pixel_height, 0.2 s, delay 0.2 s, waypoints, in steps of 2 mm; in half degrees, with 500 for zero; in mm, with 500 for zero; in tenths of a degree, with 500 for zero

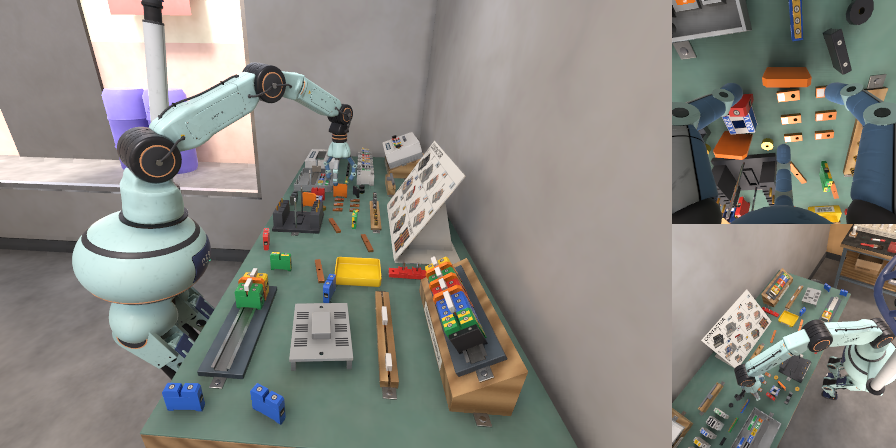R 17 416 1280, 0 100 0, 75 0 -66, 93, tips 0 -55 147, 47 27 147, -48 27 146. Base. Camera 1328, 1 44 90, 100 -1 0

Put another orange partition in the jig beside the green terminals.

R338177456501500500499t500500500i500500500m500500500 B500500500
